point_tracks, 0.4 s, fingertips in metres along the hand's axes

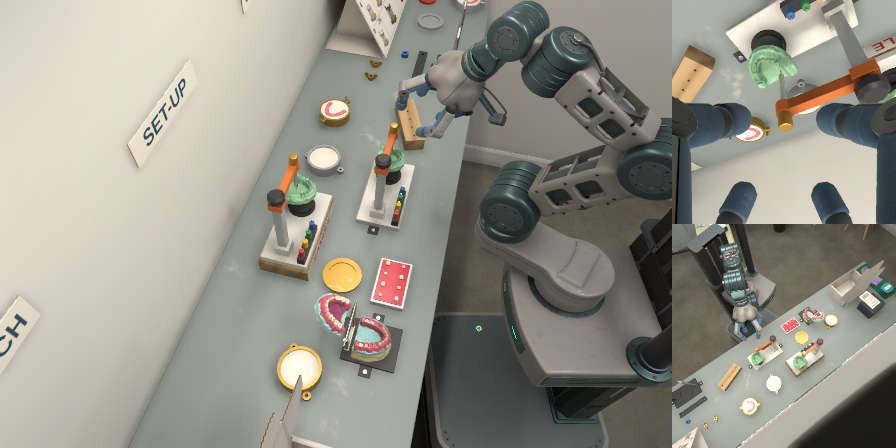R 172 -225 981, -39 25 88, -92 -18 -36, 70, tips 0 -45 157, 45 0 157, 0 44 157, -44 0 158. Base. Camera 947, 0 -58 -82
0: (459.5, 77.9, 0.875)
1: (441.2, 114.7, 0.997)
2: (402.3, 102.8, 0.965)
3 thumb: (0.000, -0.045, 0.157)
4 index: (0.045, 0.000, 0.157)
5 middle: (0.000, 0.044, 0.157)
6 ring: (-0.044, 0.000, 0.158)
base: (0.000, 0.000, 0.000)

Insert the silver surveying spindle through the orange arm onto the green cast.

done
